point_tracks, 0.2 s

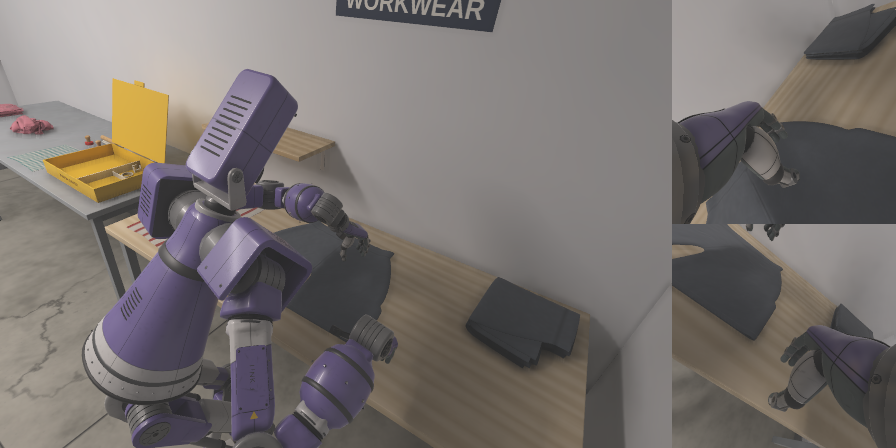R 90 350 882, -11 87 49, 52 -37 77, 55, tips 15 14 125, 21 83 126, 4 85 125, -12 83 122. L 56 99 1141, -9 81 58, -86 23 -45, 54, tips 15 -14 125, 21 -82 126, 4 -85 125, -12 -83 122. Base. Camera 1639, 7 -84 -53
0: (379.4, 328.7, 0.824)
1: (364.2, 373.8, 0.853)
2: (377.4, 353.6, 0.911)
3: (0.015, 0.014, 0.125)
4: (0.021, 0.083, 0.126)
5: (0.004, 0.085, 0.125)
6: (-0.012, 0.083, 0.122)
10: (356.9, 223.7, 1.071)
11: (342.4, 257.0, 1.124)
12: (361.8, 250.8, 1.158)
13: (0.015, -0.014, 0.125)
14: (0.021, -0.082, 0.126)
15: (0.004, -0.085, 0.125)
16: (-0.012, -0.083, 0.122)
base: (0.000, 0.000, 0.000)

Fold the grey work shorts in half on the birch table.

0: (378.1, 325.0, 0.831)
1: (365.5, 369.6, 0.862)
2: (374.2, 350.0, 0.917)
3: (0.015, 0.016, 0.124)
4: (0.021, 0.080, 0.126)
5: (0.004, 0.082, 0.125)
6: (-0.012, 0.081, 0.122)
10: (359.5, 222.7, 1.082)
11: (345.6, 254.3, 1.142)
12: (363.6, 249.4, 1.168)
13: (0.015, -0.016, 0.124)
14: (0.021, -0.079, 0.126)
15: (0.004, -0.082, 0.125)
16: (-0.012, -0.081, 0.122)
